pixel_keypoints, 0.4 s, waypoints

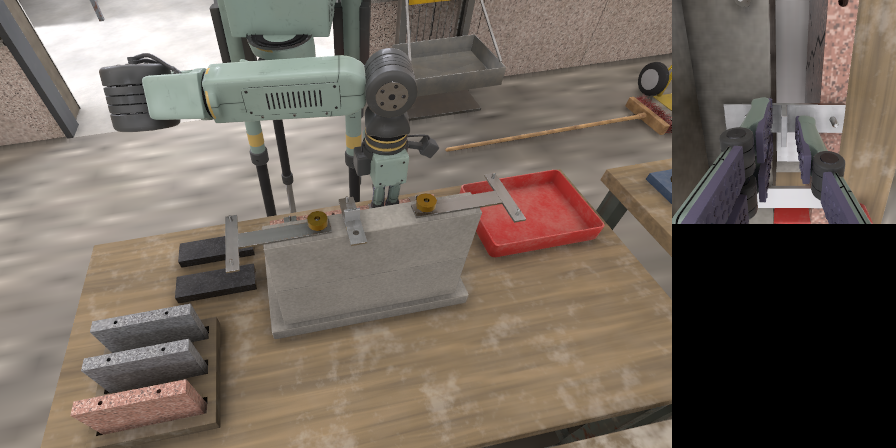R 81 -28 727, 4 66 75, -19 -73 65, 16. Base. Camera 711, -4 -66 -75

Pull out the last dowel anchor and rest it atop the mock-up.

R547405512546492510541471510 B500500500
